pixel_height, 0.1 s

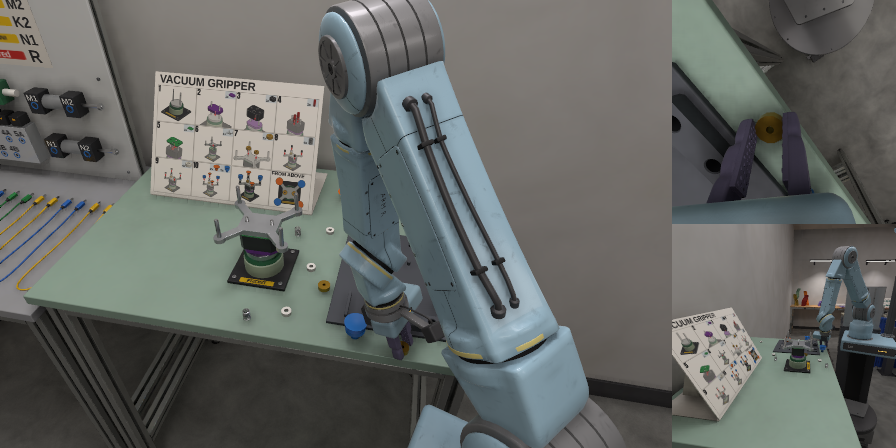R 117 633 452, 28 94 -19, -56 0 -83, 24. Base. Camera 651, 1 62 78, 100 -2 0

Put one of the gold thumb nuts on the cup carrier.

R397347022500500500491
